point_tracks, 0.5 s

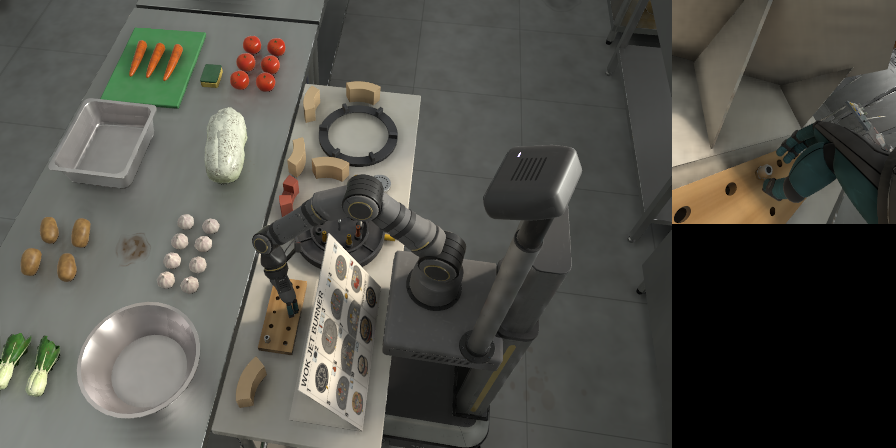R -127 224 1642, 1 56 83, 35 78 -52, 32, tips 12 17 104, 18 62 105, 3 62 105. Base. Camera 1560, -1 -56 -83
0: (285.9, 283.4, 1.542)
1: (286.5, 295.8, 1.655)
2: (292.3, 311.6, 1.628)
3: (0.012, 0.017, 0.104)
4: (0.018, 0.062, 0.105)
5: (0.003, 0.062, 0.105)
base: (0.000, 0.000, 0.000)

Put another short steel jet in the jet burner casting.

0: (286.1, 287.1, 1.546)
1: (286.5, 299.5, 1.659)
2: (292.4, 315.3, 1.632)
3: (0.012, 0.017, 0.105)
